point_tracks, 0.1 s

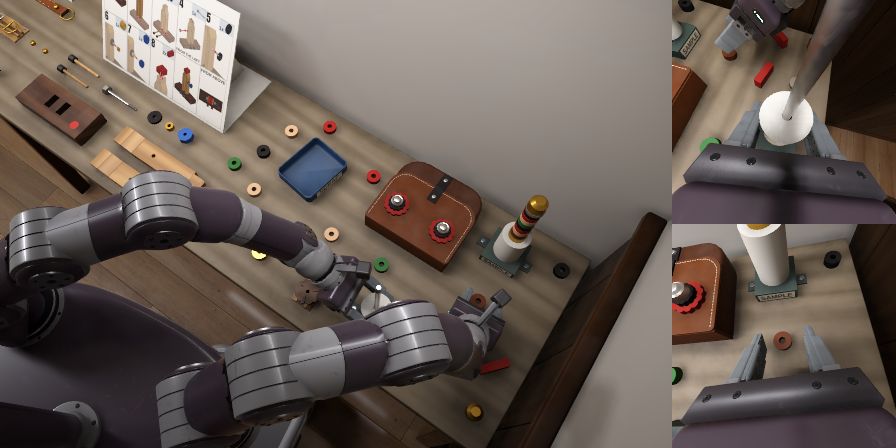R 290 157 1064, 40 -26 88, 85 46 -25, 53. L 78 167 1025, 67 59 46, -49 81 -33, 57. Base. Camera 1104, -4 -40 -91
0: (470.4, 328.3, 0.959)
1: (464.4, 292.9, 1.073)
2: (498.2, 311.3, 1.055)
10: (334.1, 276.1, 0.970)
11: (366.3, 328.1, 1.012)
12: (385.3, 293.2, 1.037)
base: (0.000, 0.000, 0.000)

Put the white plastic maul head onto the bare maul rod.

0: (470.4, 328.4, 0.959)
1: (464.4, 293.0, 1.073)
2: (498.2, 311.4, 1.055)
10: (334.7, 278.5, 0.984)
11: (362.9, 336.3, 1.021)
12: (388.6, 289.0, 1.056)
